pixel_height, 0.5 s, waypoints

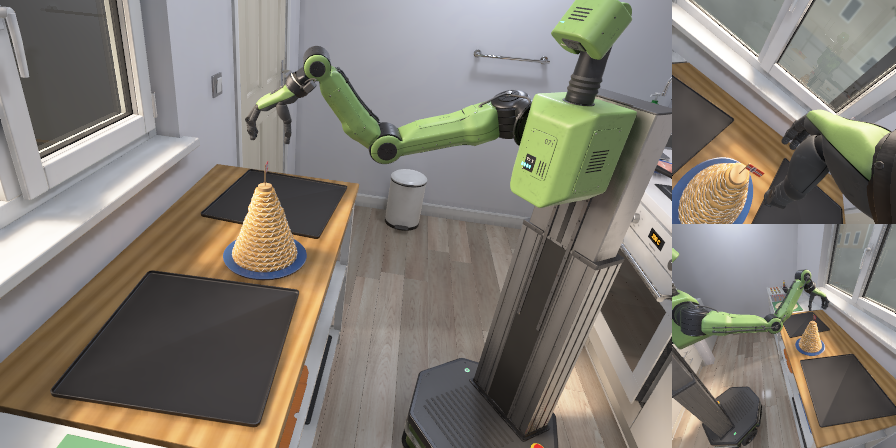R -142 403 1146, -4 100 2, -100 -4 9, 73, tips 15 3 125, 21 90 125, 3 91 126, -13 91 121. Base. Camera 758, 4 49 87, 100 -7 0

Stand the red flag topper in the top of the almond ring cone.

R280120380509504505499t500500500i500500500m500500500r500500500 B500500500
